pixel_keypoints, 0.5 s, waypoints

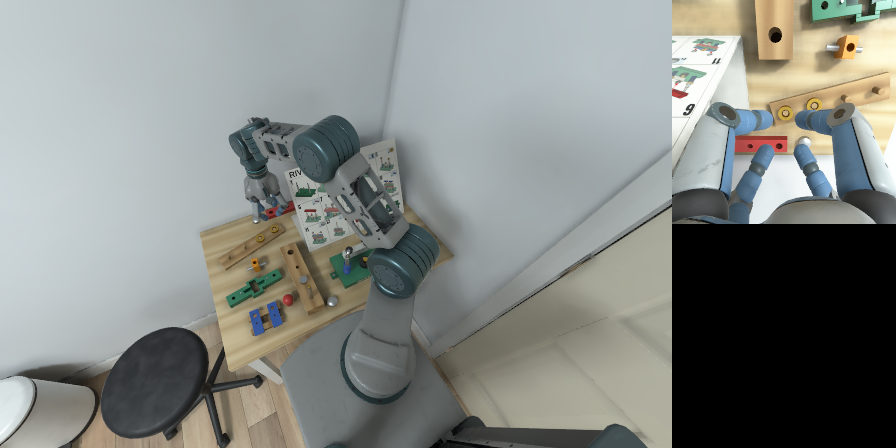R -224 -48 856, 1 62 78, -95 -24 20, 43, tips 0 -31 157, 31 0 158, 0 31 158, -31 0 157. Base. Head -28 52. Camera 794, 0 -62 -79

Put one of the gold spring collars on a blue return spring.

R429463601443499592428493591i500500500m500500500r500500500 B500500500 E501500
